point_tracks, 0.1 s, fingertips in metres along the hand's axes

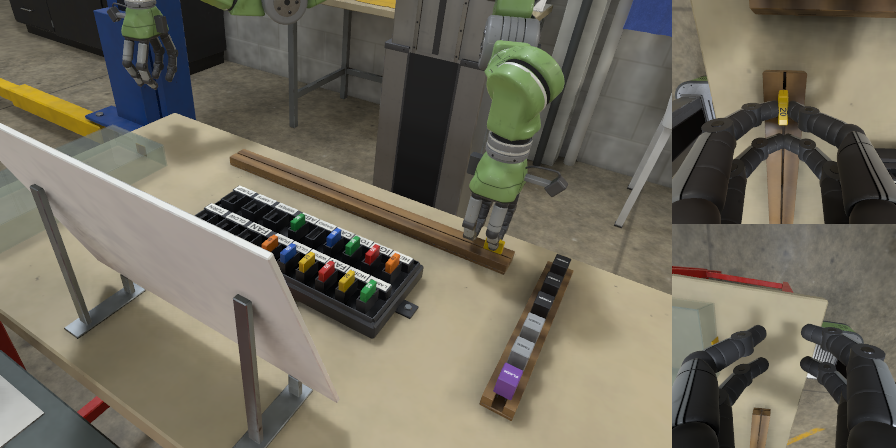R -398 -321 1106, -3 80 59, 39 -54 75, 32, tips 18 -24 146, 18 24 146, -18 24 146, -18 -24 146. L 238 20 810, -3 80 59, -55 48 -68, 2, tips 19 8 145, 18 -10 146, -18 -4 145, -18 4 144. Base. Camera 530, 4 -80 -59
0: (143.0, 19.5, 1.035)
1: (145.4, 80.5, 1.087)
2: (161.2, 72.9, 1.126)
3 thumb: (0.018, -0.024, 0.146)
4 index: (0.018, 0.024, 0.146)
5 middle: (-0.018, 0.024, 0.146)
6 ring: (-0.018, -0.024, 0.146)
10: (500.6, 170.4, 0.739)
11: (481.1, 238.6, 0.803)
12: (485.9, 231.8, 0.818)
13 thumb: (0.019, 0.008, 0.145)
14 index: (0.018, -0.010, 0.146)
15 middle: (-0.018, -0.004, 0.145)
16 ring: (-0.018, 0.004, 0.144)
base: (0.000, 0.000, 0.000)

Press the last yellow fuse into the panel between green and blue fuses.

0: (143.0, 19.5, 1.035)
1: (145.4, 80.6, 1.087)
2: (161.3, 72.9, 1.126)
4 index: (0.018, 0.025, 0.146)
5 middle: (-0.018, 0.025, 0.146)
6 ring: (-0.018, -0.025, 0.146)
10: (500.4, 170.3, 0.739)
11: (481.2, 238.2, 0.804)
12: (485.5, 232.0, 0.817)
13 thumb: (0.019, -0.029, 0.115)
14 index: (0.018, 0.040, 0.099)
15 middle: (-0.018, 0.043, 0.097)
16 ring: (-0.018, -0.043, 0.097)
